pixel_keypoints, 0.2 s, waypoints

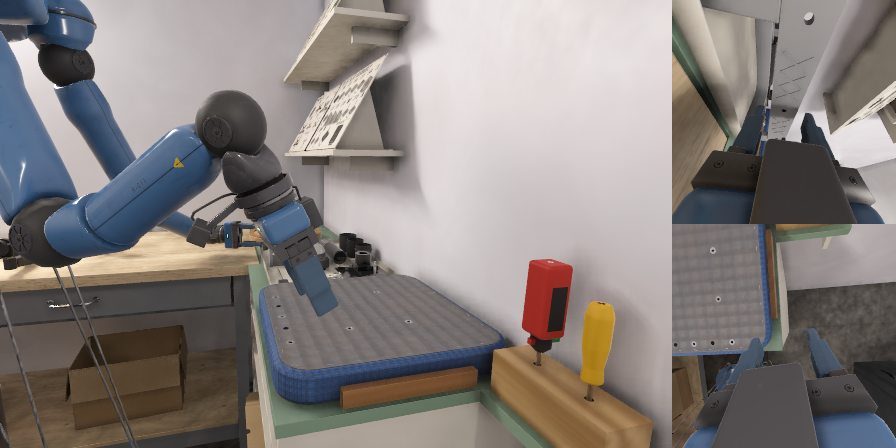R -28 87 483, 38 87 31, 37 16 -91, 64. L -283 41 1379, 99 2 -14, 0 -98 -18, 54. Base. Camera 368, 1 -98 -17

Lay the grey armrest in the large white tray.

R437475500 L381509500412486497413532502 B500500500
